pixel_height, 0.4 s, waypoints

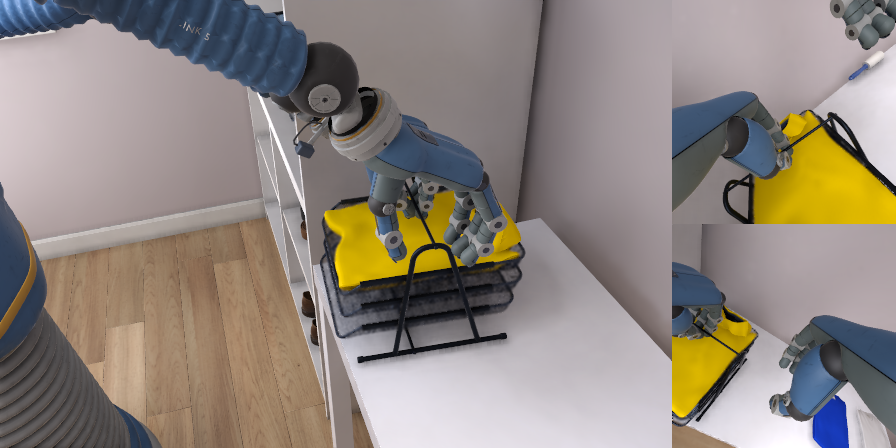R 97 568 743, -1 100 0, 97 1 25, 61, tips 27 31 198, 37 118 199, 7 118 199, -22 118 194. L 102 676 990, 21 98 3, -98 21 -6, 0, tips 27 -68 196, 37 -86 200, 7 -81 199, -22 -83 194. Camera 920, -3 58 81, 100 6 0

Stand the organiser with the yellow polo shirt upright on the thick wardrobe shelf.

R426239352500500500499t500500500i500500500m500500500r500500500 L412193271500500500500t503475490i499518492m500507497r500504498
